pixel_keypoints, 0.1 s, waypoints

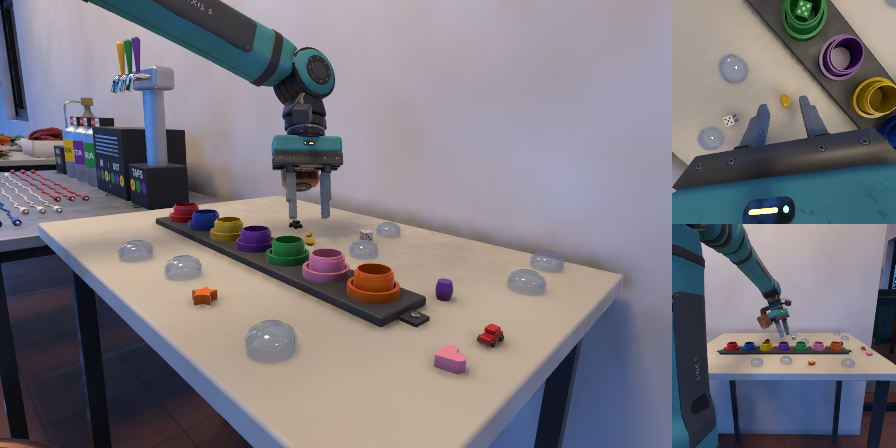R -43 -21 665, 5 99 -11, -97 2 -24, 42. Camera 191, 4 -97 -23

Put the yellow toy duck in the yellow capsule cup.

R473377522492478488454477501
